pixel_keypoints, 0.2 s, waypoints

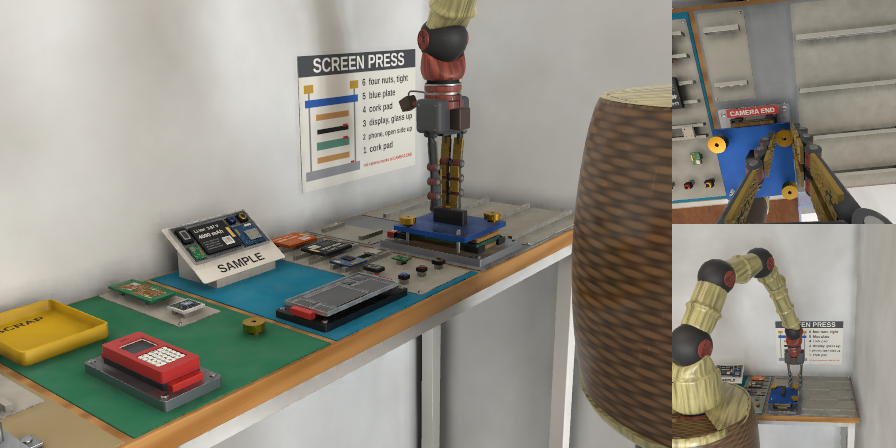R 190 -45 1350, 3 97 25, 70 -20 69, 25. Base. Camera 366, -2 -97 -25

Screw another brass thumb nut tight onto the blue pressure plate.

R605361500595466497614457502
